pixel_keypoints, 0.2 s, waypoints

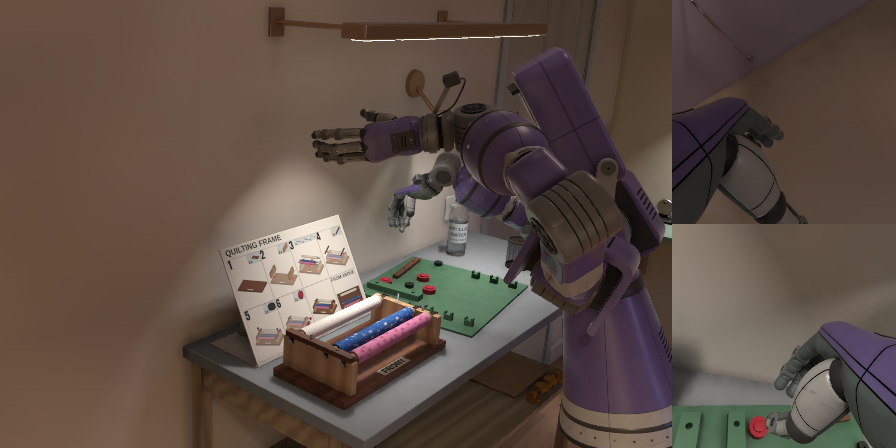R 171 2 1997, -25 93 27, -49 -36 79, 24, tips 15 28 124, 21 67 125, 4 67 125, -12 68 122. L 12 -167 1238, -71 -24 66, 69 -44 58, 96, tips 15 12 123, 21 -106 124, 4 -106 125, -13 -107 122. Base. Camera 805, 4 -95 -30

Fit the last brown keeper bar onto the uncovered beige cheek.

R573438500566505498555495501t500500500i500500500m500500500r500500500 L560369499 B504480509
